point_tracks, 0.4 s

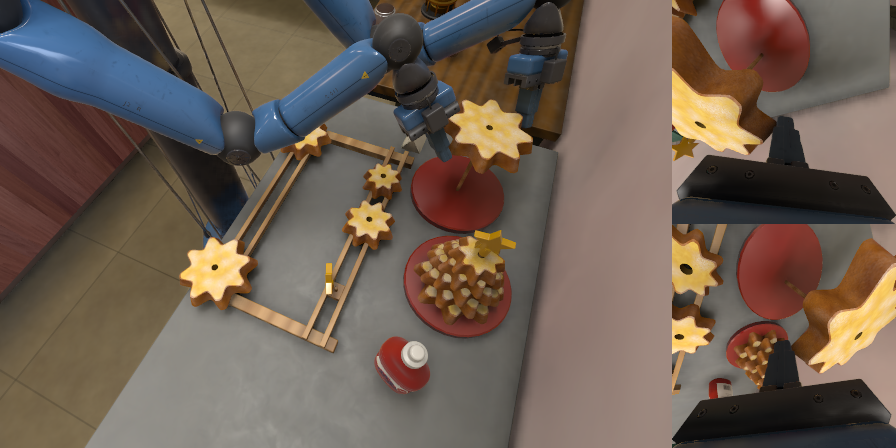R 205 -136 649, 50 62 60, 84 -53 -15, 0. L 376 -208 681, 9 82 57, 90 -31 30, 0. Base. Camera 712, -3 -48 -88
0: (420.1, 98.8, 0.577)
1: (437.5, 154.7, 0.651)
2: (446.8, 148.9, 0.648)
10: (537.7, 53.2, 0.613)
11: (526.7, 118.2, 0.684)
12: (519.3, 120.4, 0.678)
base: (0.000, 0.000, 0.000)

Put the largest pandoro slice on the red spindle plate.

0: (416.9, 113.2, 0.605)
1: (434.3, 165.0, 0.679)
2: (443.1, 159.4, 0.676)
10: (528.6, 69.0, 0.641)
11: (518.6, 130.0, 0.711)
12: (511.4, 132.1, 0.705)
